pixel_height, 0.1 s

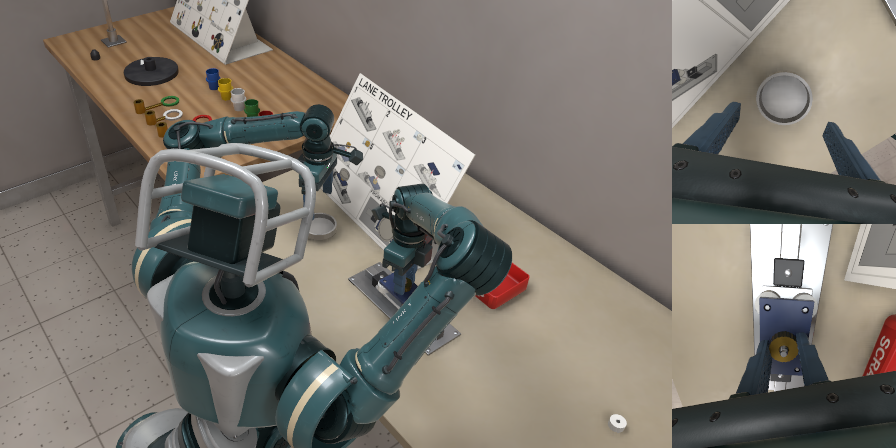R 142 958 948, 0 100 -1, 60 1 80, 29. L -37 938 1190, 0 100 0, -37 0 -93, 94. Base. Camera 1029, 0 65 76, 100 0 0

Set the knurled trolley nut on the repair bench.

R404280075500455500489 L318200092 B500500500
